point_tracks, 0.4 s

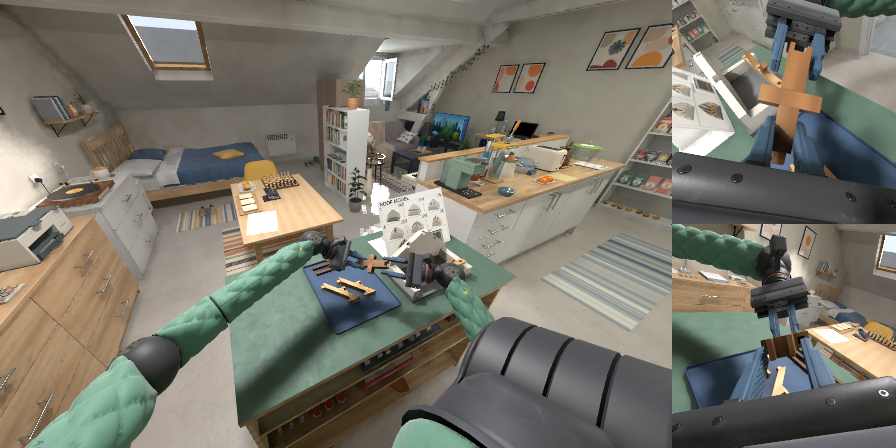R 176 148 795, -94 -11 32, 25 -87 44, 40. L 100 148 838, 88 38 26, -25 87 -44, 21. Base. Camera 1610, 0 -84 -54
0: (420.6, 270.6, 0.757)
1: (383.4, 272.8, 0.782)
2: (385.9, 256.8, 0.808)
10: (333.3, 251.2, 0.807)
11: (360.7, 267.6, 0.830)
12: (362.8, 257.3, 0.847)
base: (0.000, 0.000, 0.000)

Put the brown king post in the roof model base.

0: (417.7, 270.2, 0.760)
1: (380.7, 272.4, 0.785)
2: (383.4, 256.5, 0.811)
10: (333.5, 251.1, 0.806)
11: (361.4, 265.0, 0.833)
12: (362.5, 259.9, 0.842)
